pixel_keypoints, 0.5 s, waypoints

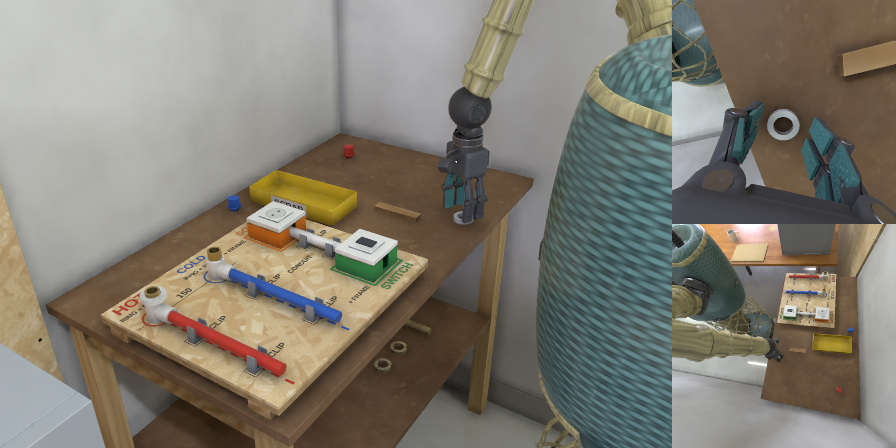R 282 -40 1457, 4 86 51, -43 -45 79, 62. Base. Camera 739, -3 -87 -50

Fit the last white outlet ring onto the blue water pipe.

R629409506635494505615471505 B500500500
